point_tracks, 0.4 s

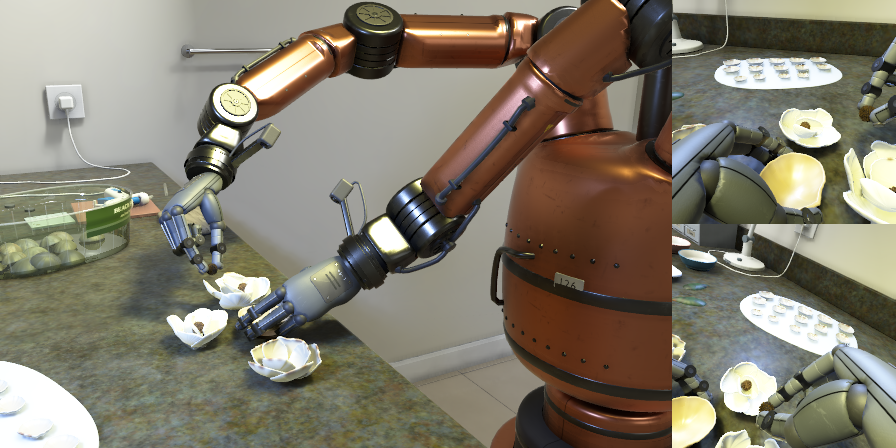R -151 45 747, 34 93 -13, -71 17 -68, 1, tips 13 29 105, 13 48 106, 5 37 56, -9 35 50. L -81 107 731, -63 51 59, 53 -28 80, 44, tips 13 -12 104, 20 -73 106, 5 -65 105, -8 -34 53. Camera 328, 0 -96 -28
0: (176.2, 167.3, 0.762)
1: (214.7, 259.4, 0.754)
2: (199.6, 263.1, 0.740)
3: (0.013, 0.029, 0.105)
4: (0.013, 0.048, 0.106)
5: (0.005, 0.037, 0.056)
6: (-0.009, 0.035, 0.050)
10: (329.9, 267.3, 0.661)
11: (281.6, 305.1, 0.757)
12: (247.2, 327.1, 0.706)
13: (0.013, -0.012, 0.104)
14: (0.020, -0.073, 0.106)
15: (0.005, -0.065, 0.105)
16: (-0.008, -0.034, 0.053)

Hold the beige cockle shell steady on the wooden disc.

0: (184.3, 174.1, 0.734)
1: (232.6, 266.1, 0.743)
2: (221.7, 271.1, 0.726)
3: (0.014, 0.035, 0.103)
4: (0.014, 0.042, 0.104)
10: (329.9, 267.4, 0.660)
11: (276.9, 308.0, 0.750)
12: (252.3, 323.8, 0.713)
13: (0.014, -0.017, 0.105)
14: (0.020, -0.069, 0.106)
15: (0.005, -0.063, 0.105)
16: (-0.008, -0.035, 0.050)
